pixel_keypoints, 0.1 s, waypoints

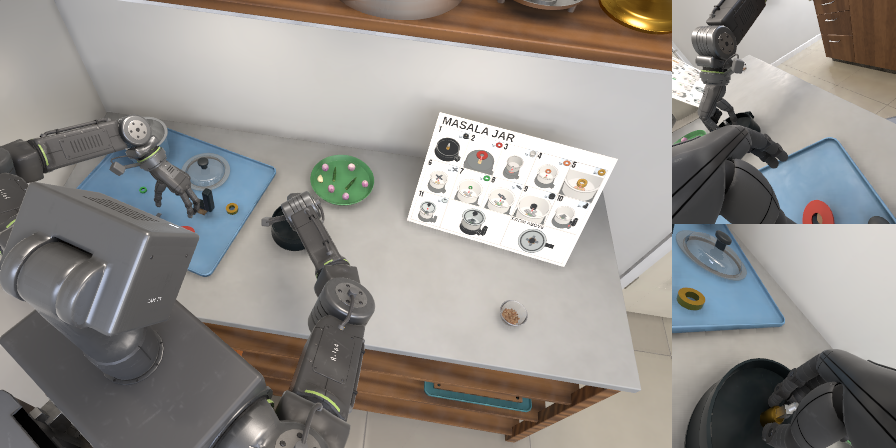R -104 -11 1236, -5 55 83, -9 -83 54, 13, tips 13 24 104, 21 50 106, 5 49 105, -9 36 47, -18 35 43. L -383 -39 1154, -15 73 67, -96 -27 7, 71, tips 13 3 105, 20 -80 105, 5 -82 105, -8 -34 56, -18 -33 50. Base. Camera 1082, 5 -55 -83

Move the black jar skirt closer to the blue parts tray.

R457449500459506495458479505t500487500i499515499m500515500r500499503l501498503 L337414501324467500355481501t500497500i500501500m500502500r500500498l500501500 B500500500
